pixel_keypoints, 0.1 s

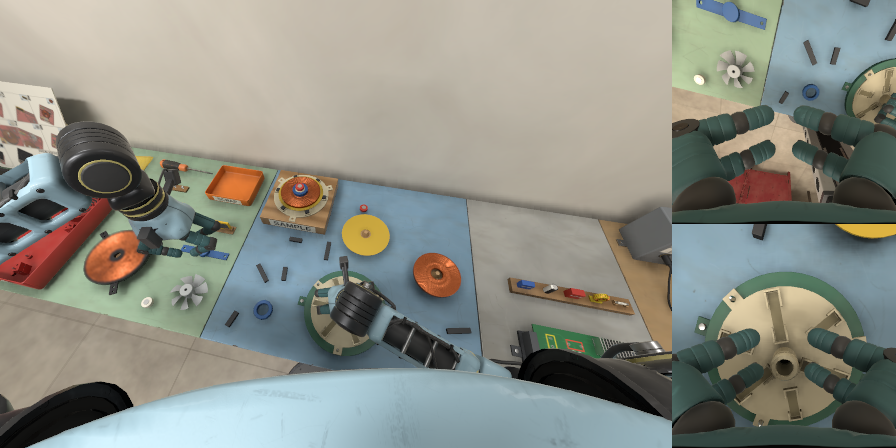R 22 180 618, -6 19 98, 99 -12 8, 37, tips 19 -27 111, 19 27 111, -19 27 111, -19 -27 111. L -275 46 471, 0 55 84, 100 -5 3, 14, tips 19 15 109, 19 -15 109, -19 -15 109, -19 15 109. Base. Head -4 57. Camera 672, 0 -54 -84

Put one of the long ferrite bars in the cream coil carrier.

R513611501497605502517601501t500505499i500495499m500495499r500505499 L319480500367533500346535500t500500500i500500500m500500500r500500500 B500500500 E501500
